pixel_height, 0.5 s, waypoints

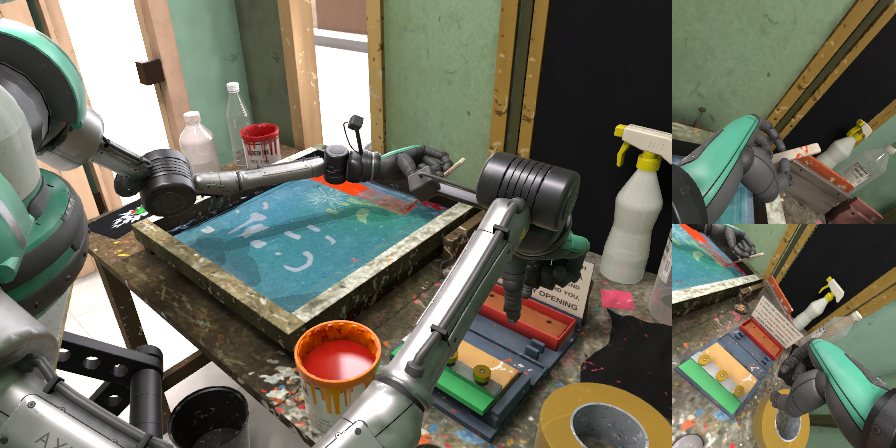R 187 401 481, -1 100 1, 56 0 83, 18, tips 15 23 124, 15 70 126, 6 43 74, -10 40 66, -22 39 59. L 187 454 931, 77 22 -60, -63 10 -77, 4, tips 16 -34 107, 18 -60 109, 7 -45 62, -10 -43 56, -22 -42 51. Base. Camera 597, -3 51 86, 100 7 0

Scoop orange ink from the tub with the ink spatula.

R520299196t500500500i500500500m500500500r500500500l501500500 L441172142499500500496t501487493i502512493m500501501r500500500l500500500 B500500500
